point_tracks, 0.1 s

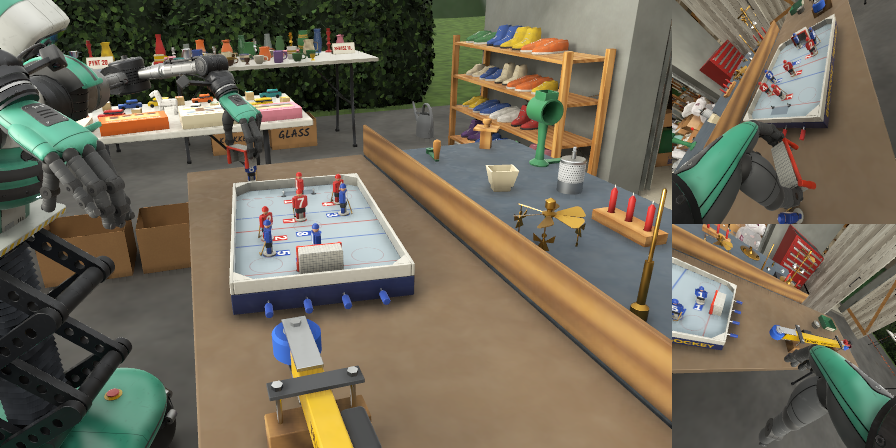R -311 -20 686, 3 92 39, 94 11 -32, 96, tips 15 -12 123, 21 106 124, 4 106 125, -13 107 122, -28 104 102. L -232 -182 1361, 3 92 39, -75 -24 62, 65, tips 15 -7 124, 23 -87 125, 6 -87 125, -10 -42 56, -22 -42 51. Base. Camera 468, -3 -92 -39
0: (62.5, 110.3, 0.638)
1: (47.9, 202.4, 0.704)
2: (122.2, 211.7, 0.667)
3: (0.015, -0.012, 0.123)
4: (0.021, 0.106, 0.124)
5: (0.004, 0.106, 0.125)
6: (-0.013, 0.107, 0.122)
7: (-0.028, 0.104, 0.102)
10: (236.2, 100.3, 1.314)
11: (230.1, 146.7, 1.387)
12: (252.2, 152.1, 1.335)
13: (0.015, -0.007, 0.124)
14: (0.023, -0.087, 0.125)
15: (0.006, -0.087, 0.125)
16: (-0.010, -0.042, 0.056)
17: (-0.022, -0.042, 0.051)
base: (0.000, 0.000, 0.000)

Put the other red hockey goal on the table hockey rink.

0: (62.7, 110.6, 0.638)
1: (48.1, 202.6, 0.704)
2: (122.4, 212.0, 0.667)
10: (247.6, 100.3, 1.284)
11: (240.9, 149.0, 1.347)
12: (264.2, 151.9, 1.315)
13: (0.016, -0.029, 0.122)
14: (0.022, -0.077, 0.125)
15: (0.006, -0.074, 0.123)
16: (-0.011, -0.041, 0.057)
17: (-0.021, -0.042, 0.051)
